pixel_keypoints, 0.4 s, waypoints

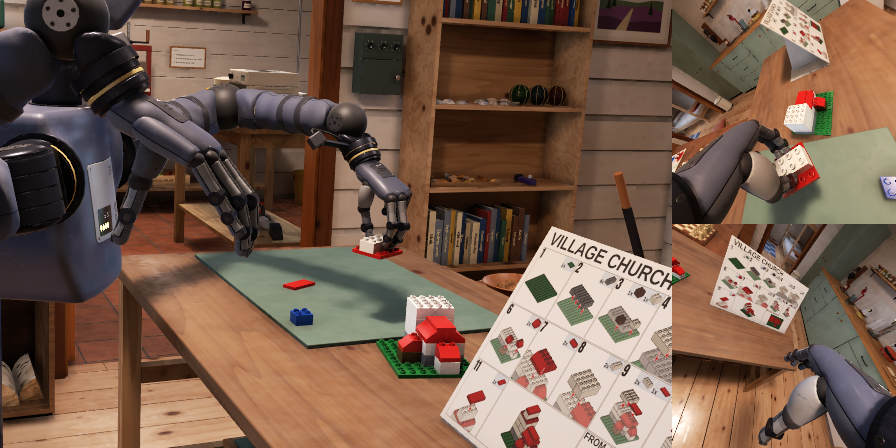R -144 11 870, -5 98 19, 100 6 -1, 96, tips 15 -12 123, 21 106 124, 4 106 125, -13 107 122, -28 104 102. L 77 26 1631, -6 98 20, -74 -17 64, 25, tips 15 -25 124, 23 -65 125, 6 -65 125, -10 -42 56, -22 -42 51. Base. Camera 1295, 5 -98 -19

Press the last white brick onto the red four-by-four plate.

R350326500286511500408522500 L583435447574536447582542447t505458481i497522492m499520491r499500501l500500500 B500500500
